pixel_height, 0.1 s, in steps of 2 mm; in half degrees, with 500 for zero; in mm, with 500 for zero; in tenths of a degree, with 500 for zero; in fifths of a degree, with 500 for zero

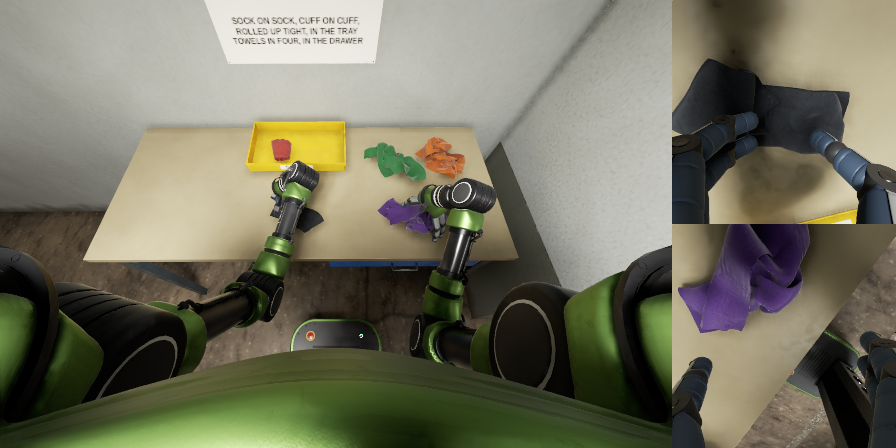R 274 701 370, 0 100 0, 61 0 -79, 126, tips 0 -75 145, 12 74 147, -12 74 146. L -176 788 471, -6 100 2, -94 -6 35, 46, tips 0 32 146, 12 -31 147, -12 -31 146. Base. Head 0 63. Camera 1674, 0 89 45, 100 0 0

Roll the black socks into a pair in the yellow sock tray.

R420219486500500500500t500500500i500500500m500500500 L293208446501501502501t500500500i500500500m500499500 B500500500 E500500
